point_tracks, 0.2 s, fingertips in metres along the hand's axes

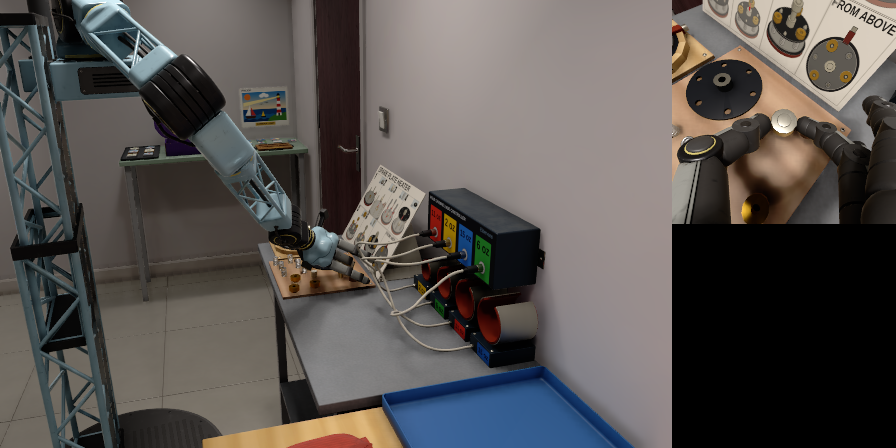R 8 108 1630, 47 38 79, 82 14 -56, 28, tips 0 -27 175, 30 95 176, 0 24 178, -30 94 176. Camera 668, -2 -95 -32
0: (316.2, 246.7, 1.535)
1: (330.7, 260.2, 1.643)
2: (344.8, 263.3, 1.617)
3 thumb: (0.000, -0.027, 0.175)
4 index: (0.030, 0.095, 0.176)
5 middle: (0.000, 0.024, 0.178)
6 ring: (-0.030, 0.094, 0.176)

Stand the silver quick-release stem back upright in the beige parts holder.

0: (316.2, 246.7, 1.535)
1: (330.5, 260.3, 1.644)
2: (344.9, 263.4, 1.616)
3 thumb: (0.000, -0.029, 0.175)
5 middle: (0.000, 0.025, 0.178)
